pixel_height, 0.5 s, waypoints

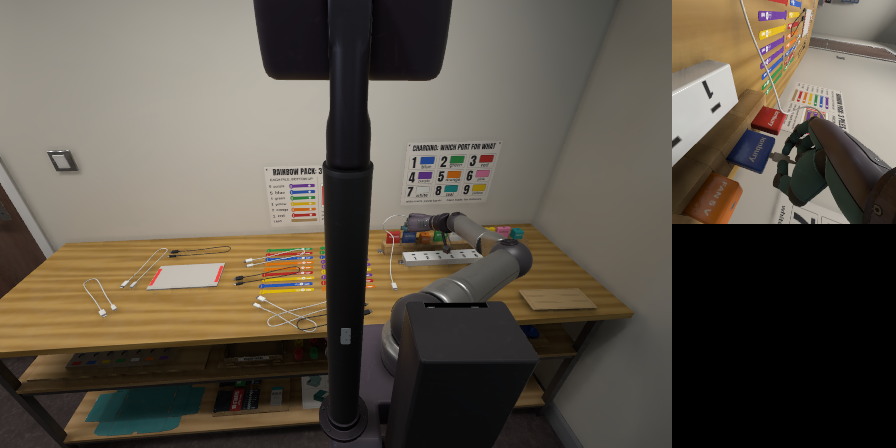R 314 702 1131, -7 50 86, -100 -1 -8, 2, tips 18 35 107, 19 58 108, 7 45 63, -10 43 56, -22 42 51. Base. Camera 823, 0 52 85, 100 0 0

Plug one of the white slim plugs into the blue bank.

R409227116499500510498t504519489i504482487m500500500r500500500l500500500 B500500500
